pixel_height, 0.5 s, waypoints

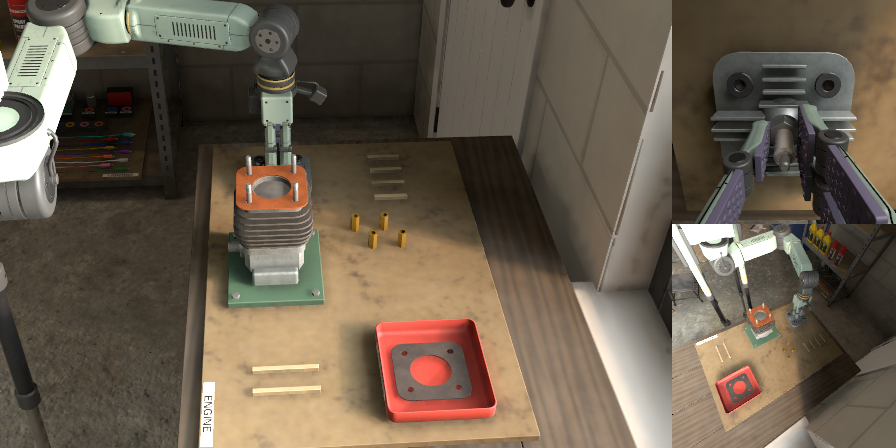R -87 937 1307, 0 100 -1, 8 -1 -100, 20. Base. Camera 1005, 1 64 77, 100 -2 0

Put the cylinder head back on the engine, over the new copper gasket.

R274075242500500500480 B500500500
